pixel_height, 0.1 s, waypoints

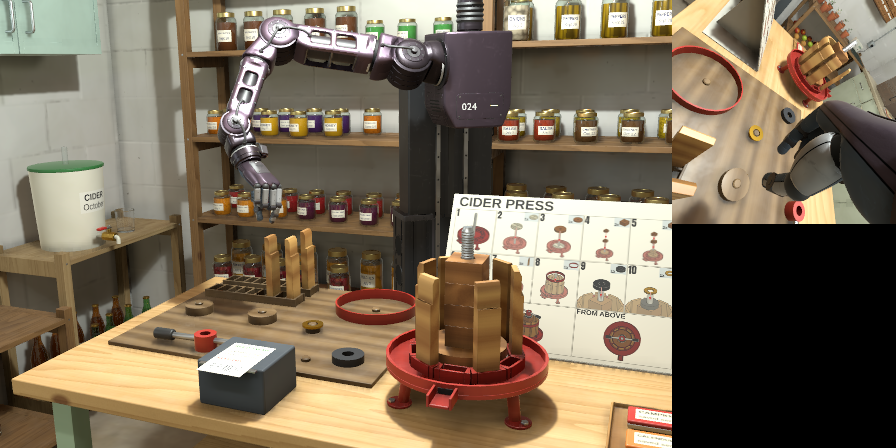R -153 309 1479, -7 99 -8, 73 0 -68, 13, tips 13 21 105, 13 57 105, 5 36 62, -8 34 55, -18 33 50. Base. Camera 526, 0 22 98, 100 2 0

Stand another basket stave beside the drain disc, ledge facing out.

R284219200507471493499i499501500m500500500r500500500l500500500 B499500499
